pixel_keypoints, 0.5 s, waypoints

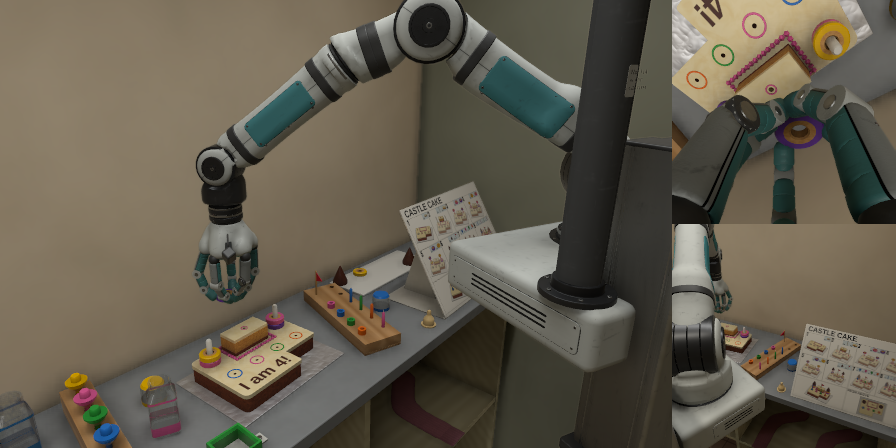R -197 134 923, 1 95 32, -75 -20 63, 38, tips 0 -5 146, 11 -3 145, 22 32 146, -21 29 147, -11 -3 146. Camera 1441, -1 -95 -31

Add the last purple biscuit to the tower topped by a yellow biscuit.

R371569467384663472371652463t500507495i492504495m491490496r509490496l512503493
